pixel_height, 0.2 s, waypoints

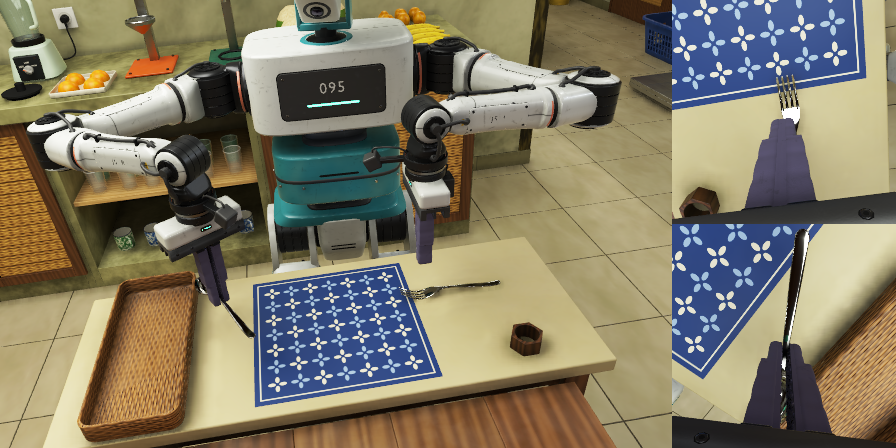R -250 603 707, 0 100 0, -79 0 -62, 6. L 109 594 770, 0 100 0, -12 0 99, 0. Base. Camera 694, -4 55 83, 100 8 0

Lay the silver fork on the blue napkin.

R214301090500477500494 L431255093500499500524 B500500500
